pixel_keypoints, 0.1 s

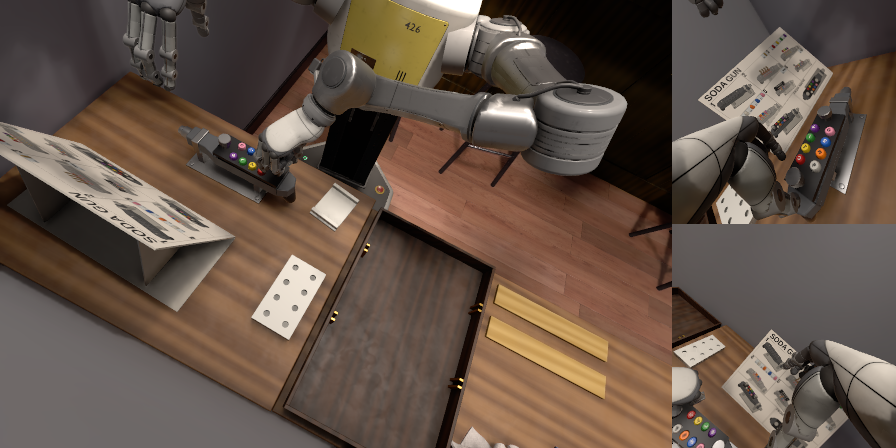R -224 -255 512, -19 41 89, -34 82 -46, 104, tips 9 -10 133, 25 112 135, 7 113 135, -11 113 131. L -121 -131 729, -19 42 89, 85 -39 36, 32, tips 13 -17 134, 16 -84 135, 7 -47 80, -11 -43 71. Base. Camera 766, 19 -42 -89

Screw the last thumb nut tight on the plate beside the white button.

R330127500 L459338460466392468441406464t500500500i500499500m500500500r500499500
